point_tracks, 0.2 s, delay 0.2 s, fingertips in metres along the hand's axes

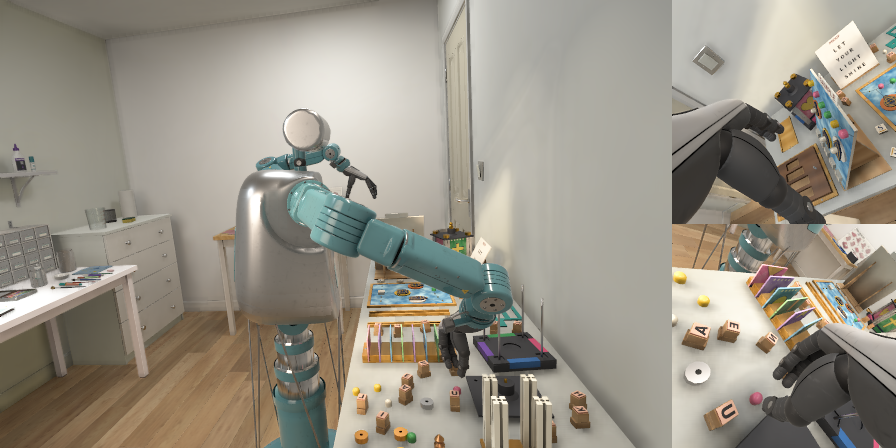R 248 294 812, 9 99 15, -23 -12 97, 23, tips 15 28 124, 21 66 125, 4 66 126. L 103 -113 1650, 8 98 17, -100 9 -2, 96, tips 15 12 123, 21 -106 124, 4 -106 125. Base. Camera 507, -8 -98 -17
0: (452.5, 309.8, 0.794)
1: (460.5, 370.2, 0.791)
2: (449.7, 360.4, 0.832)
3 thumb: (0.015, 0.028, 0.124)
4 index: (0.021, 0.066, 0.125)
5 middle: (0.004, 0.066, 0.126)
10: (357.4, 167.4, 1.630)
11: (345.7, 197.4, 1.648)
12: (373.2, 195.0, 1.651)
13 thumb: (0.015, 0.012, 0.123)
14 index: (0.021, -0.106, 0.124)
15 middle: (0.004, -0.106, 0.125)
base: (0.000, 0.000, 0.000)

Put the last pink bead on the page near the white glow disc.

0: (453.3, 327.4, 0.801)
1: (461.2, 387.3, 0.798)
2: (450.5, 376.8, 0.839)
10: (357.4, 167.4, 1.630)
11: (345.7, 197.3, 1.648)
12: (373.2, 195.0, 1.651)
